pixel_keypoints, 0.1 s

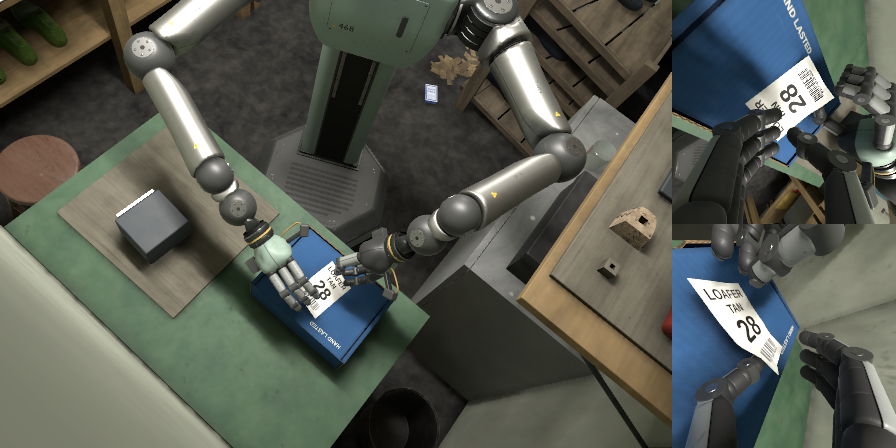R -69 151 1105, 57 80 22, 12 18 -98, 36, tips 0 -28 145, 23 26 147, 0 26 146, -23 26 146. L 18 103 1124, -66 35 67, -74 -19 -64, 6, tips 0 12 145, 23 -12 147, 0 -12 147, -23 -12 147. Base. Camera 1197, 17 -40 -90

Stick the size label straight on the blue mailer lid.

R433541496467598498469611498t500500500i500500500m500500500r500500500 L547543500502567498513570502t500501501i500500501m500500500r500500500 B500500500
